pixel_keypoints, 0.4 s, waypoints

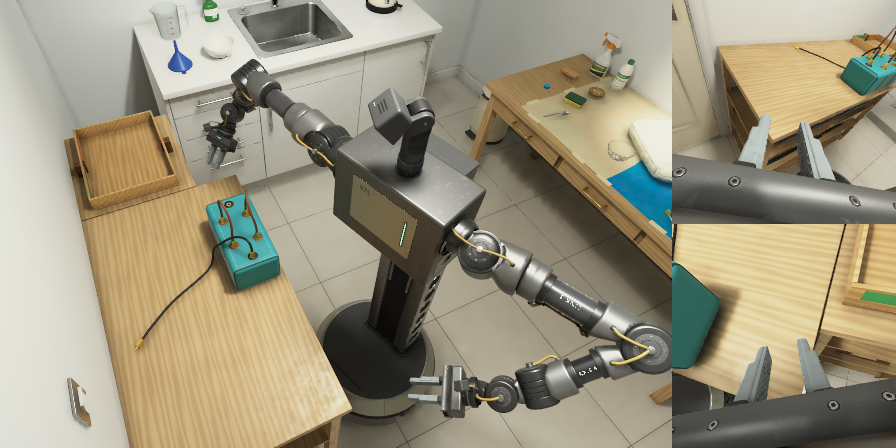R -469 -231 1828, -41 87 27, -80 -49 34, 30. L 194 409 1182, -91 10 41, 20 -76 62, 30. Base. Camera 1428, 4 -62 -78

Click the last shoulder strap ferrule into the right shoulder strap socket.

R388366501 L625748499 B501500536
